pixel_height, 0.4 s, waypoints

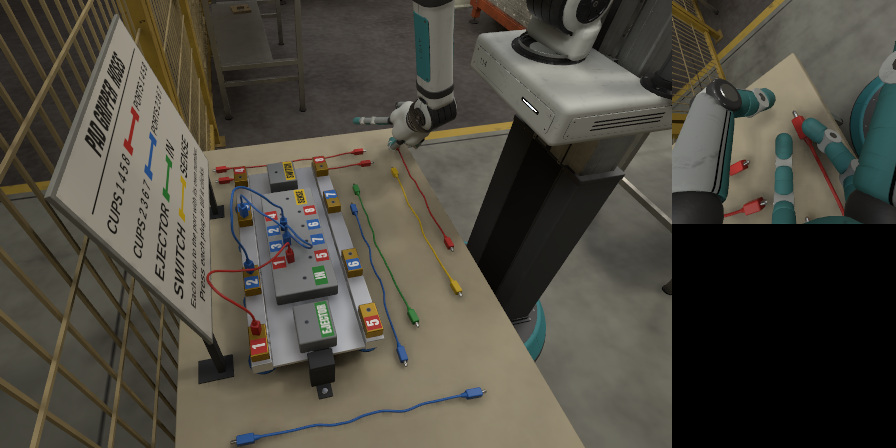R 172 617 929, -16 68 71, 14 73 -67, 37, tips 0 -27 147, 113 -37 129, 16 21 147, -15 21 146, -111 -36 131. Base. Camera 668, 1 73 69, 100 -1 0

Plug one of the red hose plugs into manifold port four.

R396139025501500500500t500500500i500500500m500500500r500500500l498500498 B500500500
